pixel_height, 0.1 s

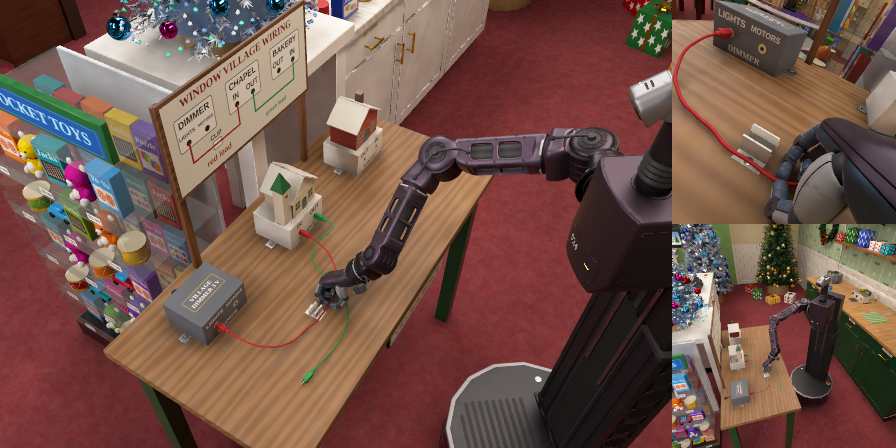R -20 1192 834, -16 94 -30, -88 0 47, 0, tips 15 29 90, 17 41 91, 6 37 55, -8 34 49, -18 33 45. Base. Camera 1189, 0 73 68, 100 0 0

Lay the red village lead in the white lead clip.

R327305000500500500500t500507498i500494497m500501498r500500499l500501498 B500500500
